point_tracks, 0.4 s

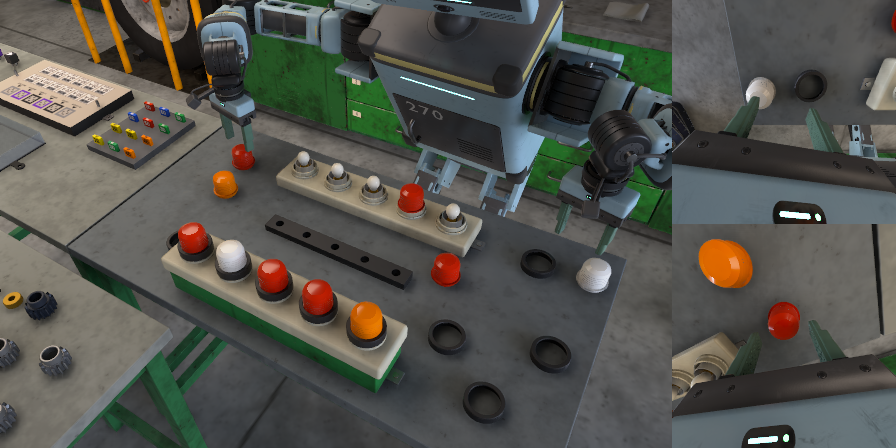R -230 -201 1287, 4 72 69, -70 -47 54, 66. L 436 22 964, 4 71 70, -71 -47 53, 66. Base. Camera 816, -4 -72 -70
0: (229.1, 93.6, 1.204)
1: (249.3, 145.6, 1.263)
2: (227.4, 131.4, 1.310)
10: (600.2, 183.8, 0.880)
11: (557.7, 223.9, 0.987)
12: (603.4, 247.4, 0.942)
base: (0.000, 0.000, 0.000)

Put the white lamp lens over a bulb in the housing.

0: (229.0, 93.6, 1.203)
1: (249.2, 145.6, 1.263)
2: (227.3, 131.5, 1.310)
10: (622.8, 206.4, 0.890)
11: (578.7, 244.1, 0.996)
12: (625.1, 268.0, 0.950)
